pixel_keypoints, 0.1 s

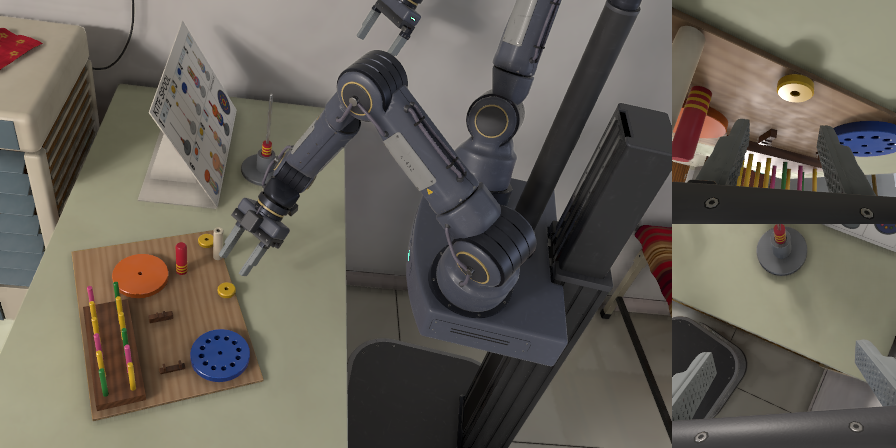R 93 -426 1597, -54 74 40, -46 -66 59, 110. L -207 76 1369, -56 81 15, 72 57 -40, 53. Base. Camera 1100, 14 -71 -69

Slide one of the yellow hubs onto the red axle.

R566169500 L427500498403585489381553492 B500500500
